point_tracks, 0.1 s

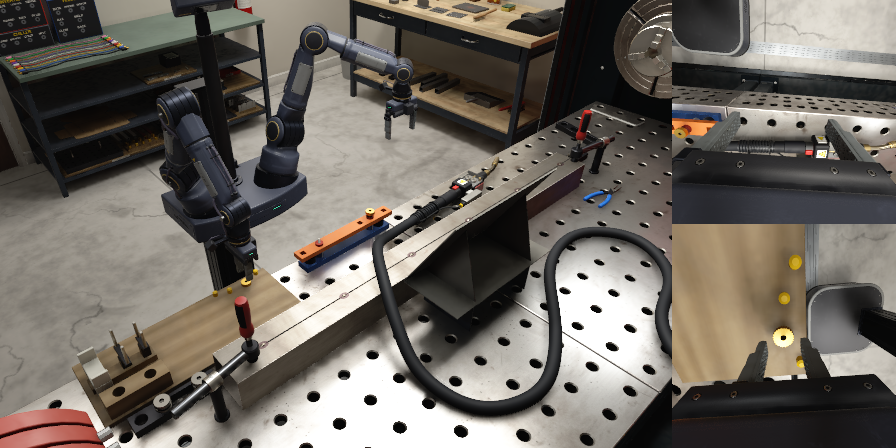R -274 145 1631, 2 80 59, -64 -44 62, 41. L 232 -336 1958, 2 81 59, 77 -39 50, 110. Base. Camera 1988, -2 -81 -59
0: (238.7, 240.0, 1.560)
1: (249.3, 276.6, 1.612)
2: (238.3, 266.4, 1.650)
10: (400.8, 98.2, 1.888)
11: (411.9, 124.3, 1.991)
12: (386.2, 135.2, 1.926)
base: (0.000, 0.000, 0.000)

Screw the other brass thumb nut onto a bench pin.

0: (239.6, 246.0, 1.573)
1: (250.2, 282.1, 1.625)
2: (239.2, 271.9, 1.663)
10: (400.9, 98.3, 1.888)
11: (412.0, 124.4, 1.991)
12: (386.3, 135.3, 1.926)
